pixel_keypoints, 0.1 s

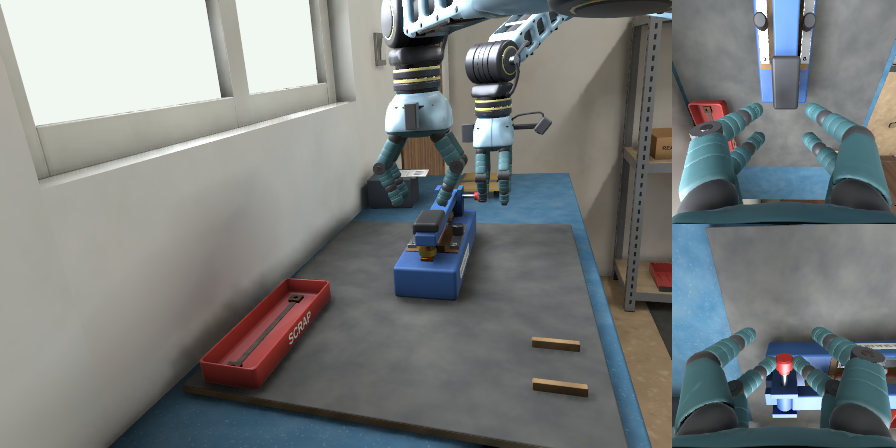R 284 -58 859, 11 95 30, -36 32 -88, 57, tips 19 -37 131, 19 37 131, -19 16 131, -19 -16 131. L 117 -43 654, 10 95 30, 93 2 -36, 43, tips 19 30 131, 19 -30 131, -19 -30 131, -19 30 131. Base. Camera 336, -10 -95 -30

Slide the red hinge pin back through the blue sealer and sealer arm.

R652350503655441506651459500t500500500i500500500m500483493r500517493 L580317500t500500500i500500500m500500500r500500500 B500500500
